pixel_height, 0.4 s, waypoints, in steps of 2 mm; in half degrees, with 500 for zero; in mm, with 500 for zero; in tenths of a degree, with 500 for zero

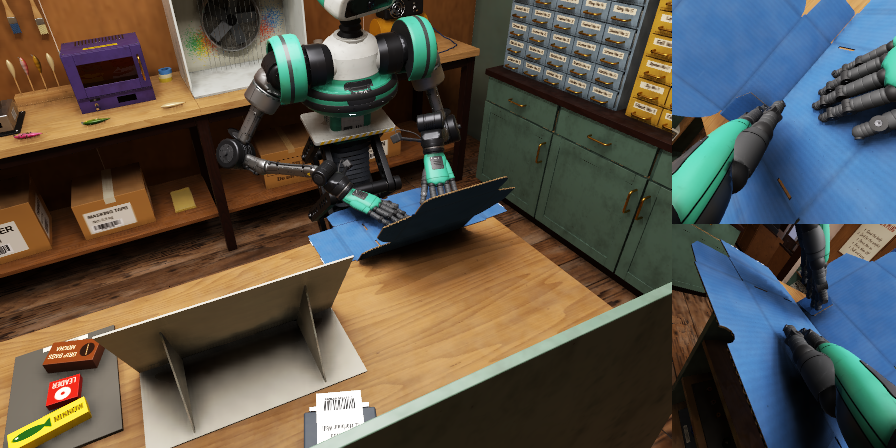R 70 823 1124, 24 96 -12, 87 -27 -41, 30, tips 55 104 74, 27 143 97, 4 154 101, -17 145 97, -40 125 83. L 226 758 1150, -1 100 8, -12 -8 99, 30, tips 56 -104 74, 27 -144 97, 4 -153 102, -18 -145 97, -40 -124 84. Base. Camera 1584, -4 58 81, 100 6 0

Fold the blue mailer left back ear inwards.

R374230372506499509485t500500500i500498503m502472522r500498503l500500500 L441193416500530500499t500500500i500500500m500499499r500501501l500500500 B500500500
